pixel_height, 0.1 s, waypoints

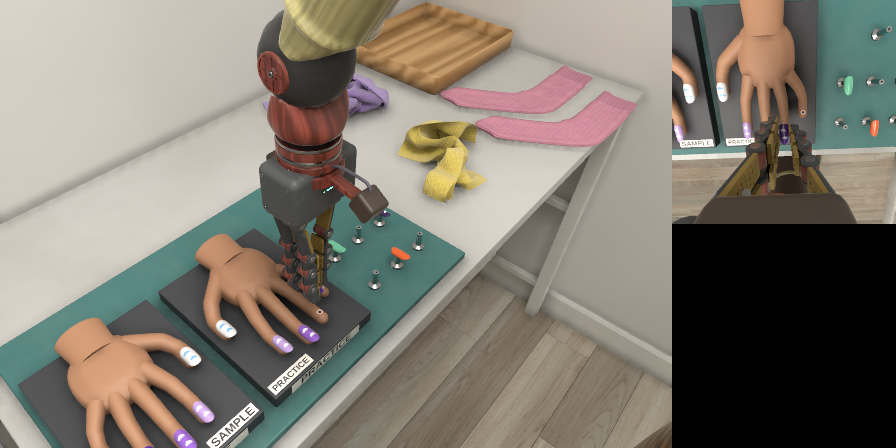R -21 479 418, 0 100 0, 67 0 74, 13. Camera 586, 1 68 73, 100 -2 0

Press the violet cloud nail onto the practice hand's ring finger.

R310276106499499500487
